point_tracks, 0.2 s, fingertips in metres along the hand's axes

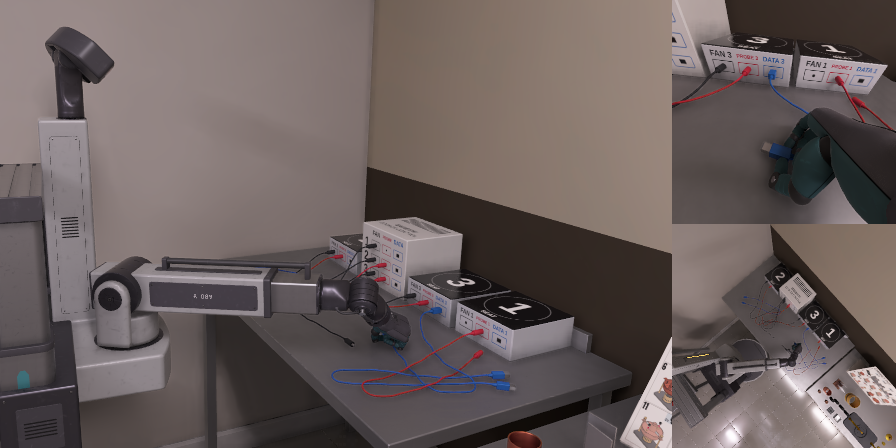R 131 303 1664, -19 71 67, 97 3 24, 1, tips 17 33 104, 18 62 104, 7 36 86, -9 31 78, -18 32 70. Base. Camera 683, 3 -97 -24
0: (398.0, 311.7, 1.583)
1: (382.2, 340.6, 1.662)
2: (389.8, 340.5, 1.666)
3 thumb: (0.017, 0.033, 0.104)
4 index: (0.018, 0.062, 0.104)
5 middle: (0.007, 0.036, 0.086)
6 ring: (-0.009, 0.031, 0.078)
7 little: (-0.018, 0.032, 0.070)
base: (0.000, 0.000, 0.000)

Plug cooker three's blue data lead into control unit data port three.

0: (397.7, 312.3, 1.583)
1: (381.9, 341.1, 1.662)
2: (389.3, 341.1, 1.667)
3 thumb: (0.018, 0.038, 0.101)
4 index: (0.019, 0.055, 0.101)
5 middle: (0.007, 0.035, 0.085)
6 ring: (-0.009, 0.031, 0.076)
